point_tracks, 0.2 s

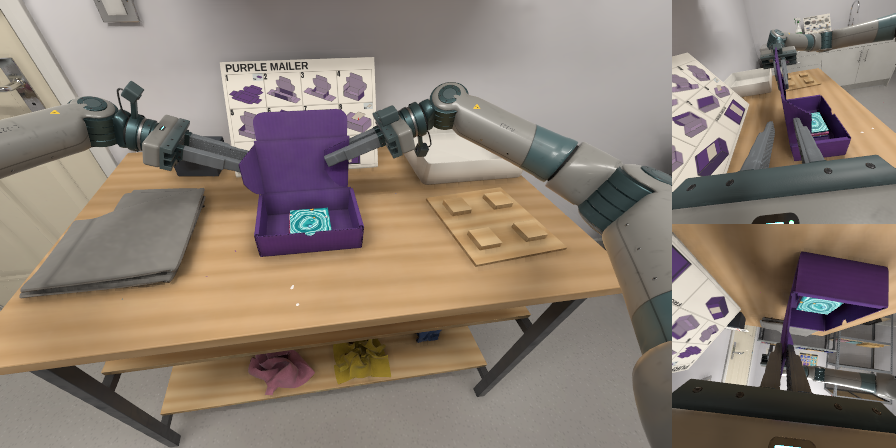R -12 -145 621, -92 36 16, 14 67 -73, 9. L -199 -134 609, 92 20 34, 12 67 -73, 36. Base. Camera 462, 0 -74 -68
0: (382.0, 133.6, 0.602)
1: (328.8, 153.0, 0.631)
2: (330.5, 159.6, 0.610)
10: (179.2, 143.4, 0.569)
11: (239.9, 166.9, 0.589)
12: (243.0, 153.5, 0.630)
base: (0.000, 0.000, 0.000)

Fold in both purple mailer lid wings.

0: (381.7, 133.8, 0.601)
1: (328.7, 153.8, 0.629)
2: (329.7, 158.4, 0.615)
10: (197.2, 144.3, 0.567)
11: (257.3, 168.0, 0.586)
12: (259.5, 154.4, 0.627)
